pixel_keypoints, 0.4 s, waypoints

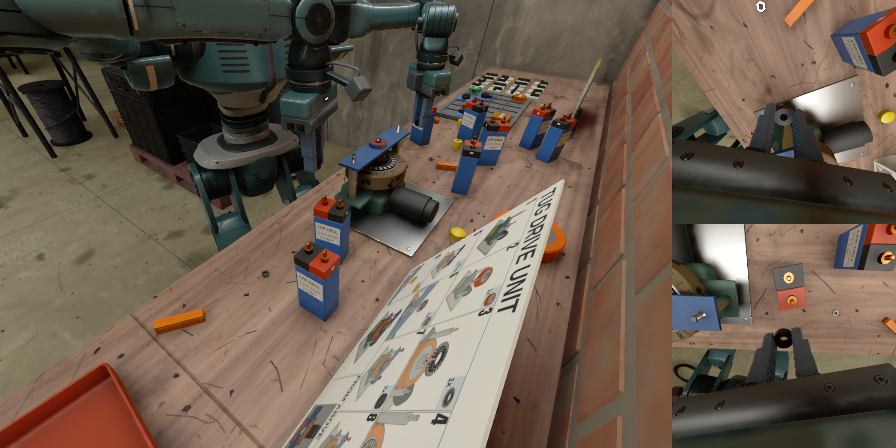R -38 -110 534, 0 77 64, -36 60 -72, 19. L 212 -262 778, -1 77 63, 33 60 -73, 21. Base. Camera 1315, 1 -77 -64

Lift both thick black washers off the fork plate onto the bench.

R429361436443461432434470458 L592322597586391599581387577 B499500500
